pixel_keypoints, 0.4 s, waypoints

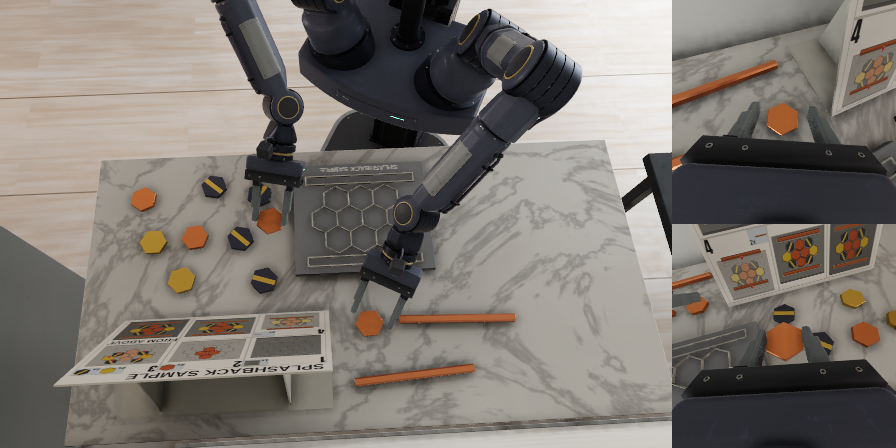R -135 -14 1070, -14 96 25, -99 -16 5, 49. L 74 180 1046, -33 89 32, -91 -39 15, 67. Base. Camera 1091, 1 -37 -93

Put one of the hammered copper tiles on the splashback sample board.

R484387511498475512470474508 L558555500 B500500500
